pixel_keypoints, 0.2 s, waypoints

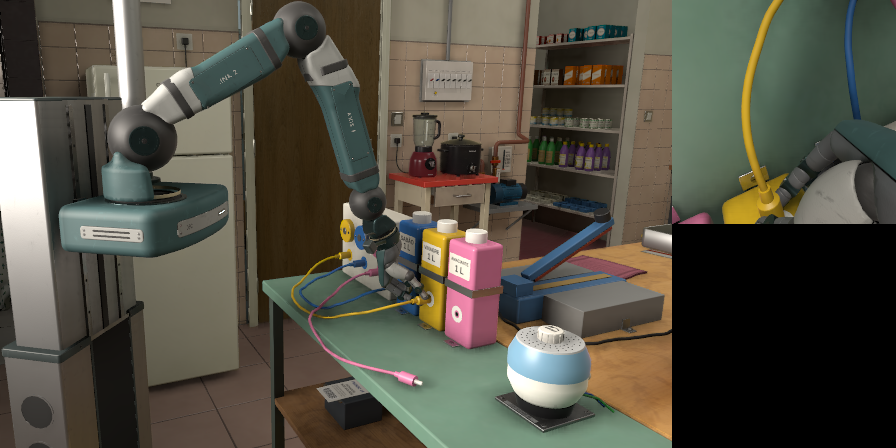R 179 155 1228, 78 62 -13, -33 57 75, 4, tips 17 34 124, 15 61 125, 6 45 63. Base. Camera 488, 1 -98 -22

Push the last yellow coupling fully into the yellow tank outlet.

R540555499586604502584609498t500525490i505475489m501499501 B501500500
